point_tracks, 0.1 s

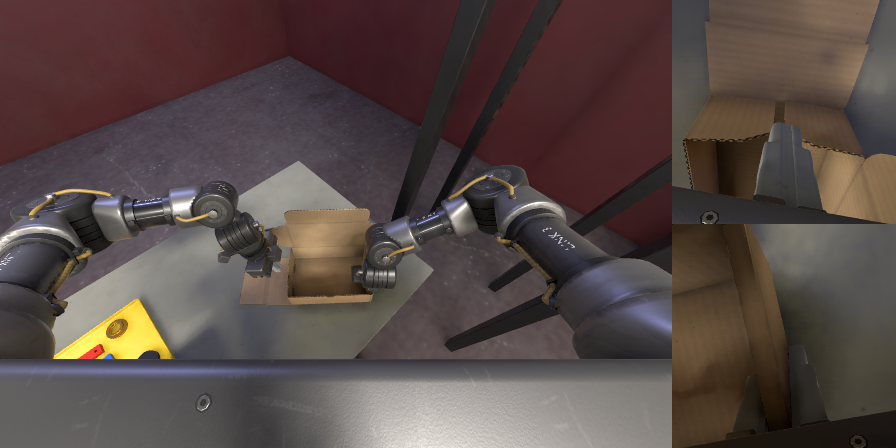R 98 160 790, -1 22 98, 100 -2 1, 9. L -168 125 715, 21 51 84, 5 -86 51, 0. Base. Head 0 56. Camera 764, 0 -56 -83
0: (371.6, 272.8, 0.672)
1: (361.2, 273.7, 0.789)
2: (370.5, 273.5, 0.790)
10: (256.9, 249.0, 0.615)
11: (277.2, 263.3, 0.720)
12: (276.1, 269.9, 0.710)
base: (0.000, 0.000, 0.000)
head: (0.000, 0.977)

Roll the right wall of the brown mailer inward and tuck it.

0: (371.2, 274.9, 0.680)
1: (361.1, 273.3, 0.798)
2: (370.0, 273.1, 0.799)
10: (246.9, 246.5, 0.615)
11: (264.3, 263.0, 0.720)
12: (261.8, 269.4, 0.710)
base: (0.000, 0.000, -0.001)
head: (-0.001, 0.977)
